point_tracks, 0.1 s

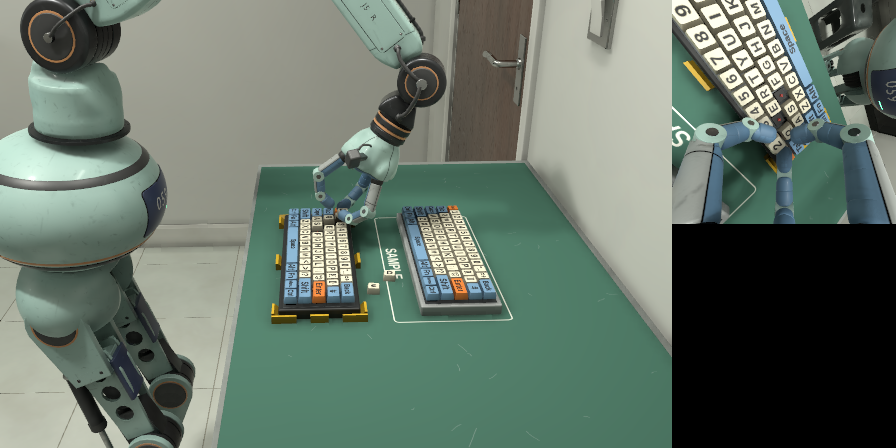R -1 -19 1165, -51 78 35, -48 -60 64, 19, tips 0 -18 132, 14 8 132, -15 9 133. Base. Camera 540, 0 -90 -43
0: (374.2, 150.5, 1.123)
1: (340.4, 218.5, 1.153)
2: (328.9, 204.3, 1.178)
3: (0.000, -0.018, 0.132)
4: (0.014, 0.008, 0.132)
5: (-0.015, 0.009, 0.133)
base: (0.000, 0.000, 0.000)

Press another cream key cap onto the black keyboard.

0: (373.0, 152.0, 1.120)
1: (338.8, 219.7, 1.151)
2: (328.0, 205.7, 1.175)
3: (0.000, -0.017, 0.132)
5: (-0.015, 0.009, 0.131)
